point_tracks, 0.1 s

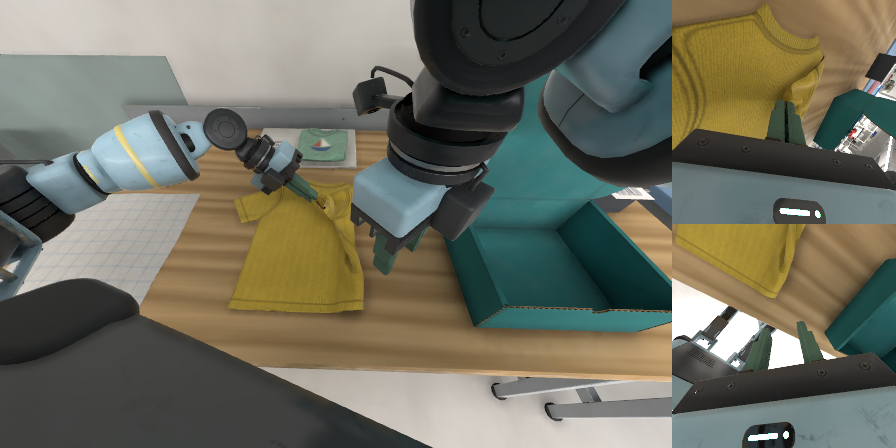R 69 30 258, 0 64 77, 76 -50 41, 36. L -59 -66 532, 70 50 51, 71 -41 -57, 2. Base. Head 20 50. Camera 400, 0 -64 -77
0: (430.0, 157.3, 0.166)
1: (379.5, 263.8, 0.247)
2: (412.0, 236.3, 0.270)
10: (265.0, 161.1, 0.471)
11: (312.6, 192.1, 0.526)
12: (306.3, 196.8, 0.538)
base: (0.000, 0.000, 0.000)
head: (0.348, 0.871)

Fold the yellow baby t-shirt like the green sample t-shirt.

0: (429.9, 157.3, 0.166)
1: (379.1, 263.5, 0.247)
2: (412.3, 236.6, 0.270)
10: (265.0, 161.0, 0.471)
11: (312.4, 192.2, 0.527)
12: (306.6, 196.5, 0.538)
